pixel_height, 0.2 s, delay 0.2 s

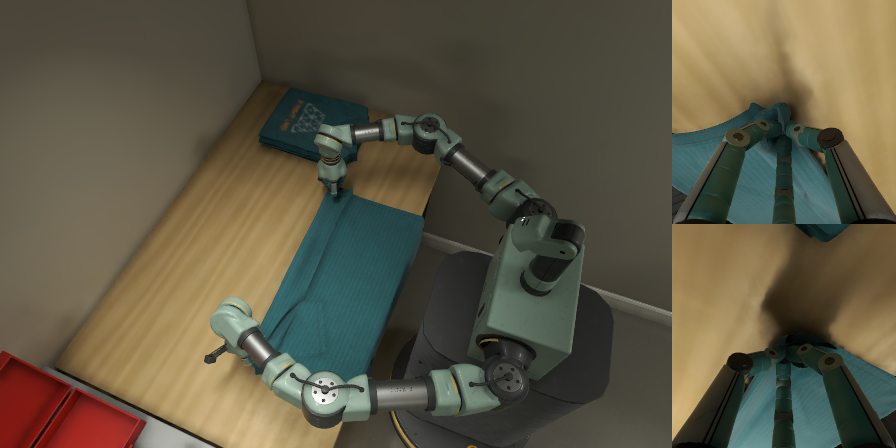R -42 1246 943, 0 100 0, 93 0 -38, 2, tips 0 -6 147, 6 7 146, -11 6 146. L -263 1245 401, 0 100 0, -93 0 37, 2, tips 0 7 146, 7 -7 146, -9 -5 143. Base. Camera 1297, -2 84 54, 100 3 0

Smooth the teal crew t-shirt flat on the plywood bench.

R331187050500500500533t500529478i469479469m534481470 L248351051500500500530t500471480i467522469m527515476 B580500500
